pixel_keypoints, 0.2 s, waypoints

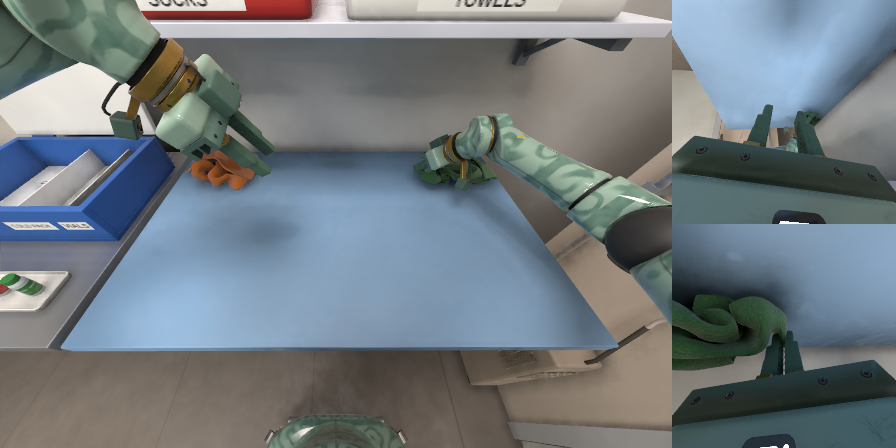R 244 -168 656, -32 6 95, -86 39 -31, 5. L -111 -101 340, 50 38 78, 0 -90 44, 32. Base. Head 0 50. Camera 1229, 0 -64 -77

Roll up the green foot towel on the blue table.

R616397442582419450579422453 L345301501
